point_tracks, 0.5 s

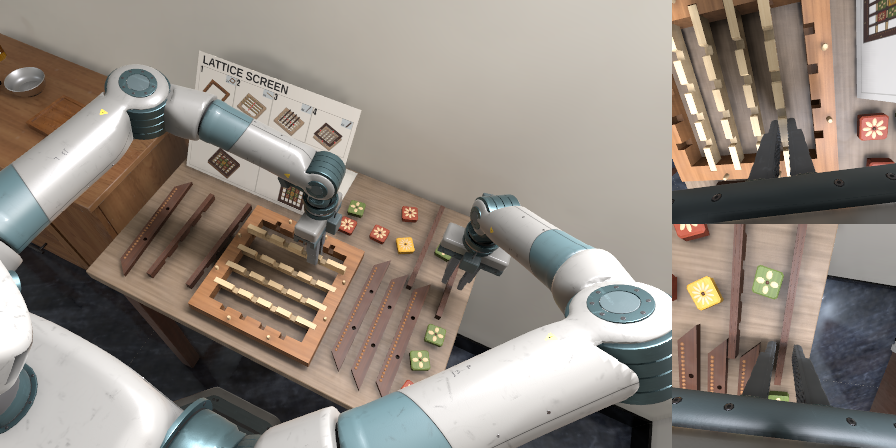R 264 125 987, -6 54 84, 90 39 -19, 25. L -49 72 1009, -10 62 78, 42 -68 60, 11. Base. Camera 940, 5 -54 -84
0: (470.1, 253.2, 0.886)
1: (443.6, 275.1, 0.991)
2: (462.7, 283.3, 0.982)
10: (317.1, 221.9, 0.916)
11: (316.7, 249.7, 1.019)
12: (310.5, 259.6, 1.000)
base: (0.000, 0.000, 0.000)

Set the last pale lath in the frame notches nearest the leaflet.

0: (467.2, 256.8, 0.901)
1: (441.8, 278.3, 1.006)
2: (460.6, 286.5, 0.997)
10: (315.3, 222.1, 0.922)
11: (314.0, 251.4, 1.021)
12: (310.0, 257.8, 1.009)
